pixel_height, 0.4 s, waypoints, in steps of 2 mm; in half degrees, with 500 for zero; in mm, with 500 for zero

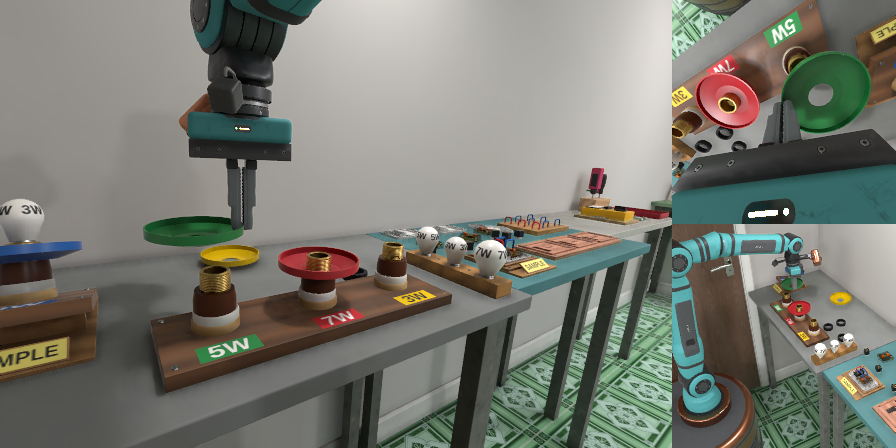R -112 87 406, 0 100 0, -94 0 -33, 2. Camera 978, 1 21 98, 100 -5 0

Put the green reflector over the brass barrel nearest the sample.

R257234438500465500498
